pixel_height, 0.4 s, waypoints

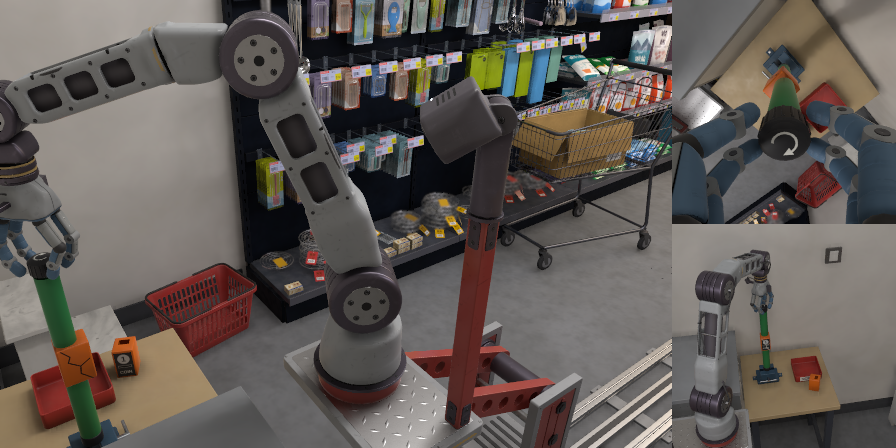R -477 461 761, 0 100 0, -99 0 14, 38, tips 18 -27 146, 18 27 146, -18 27 147, -18 -27 147. Camera 926, 0 46 89, 100 0 0

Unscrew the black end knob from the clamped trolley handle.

R042263465500604500500i500499500m500500500r500501500
